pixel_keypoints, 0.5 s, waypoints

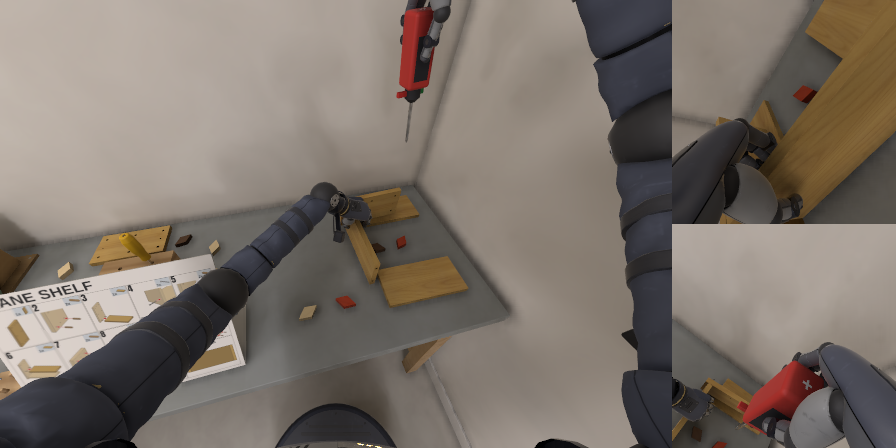R 140 -292 401, 0 68 73, -30 -70 65, 35, tips 17 25 124, 22 75 126, 6 75 125, -12 68 121, -28 71 109. L 61 4 785, -8 38 92, -98 15 -15, 27, tips 14 -26 124, 21 -67 126, 4 -68 126, -13 -68 121, -27 -70 109. Base. Head 0 47. Camera 673, 0 -68 -73

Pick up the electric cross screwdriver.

R606105495589241509576233485t506552470i497463486m499481493r500501500l500500500 L524478506513503504523501503t500500500i500500500m500500500r500500500l500500500
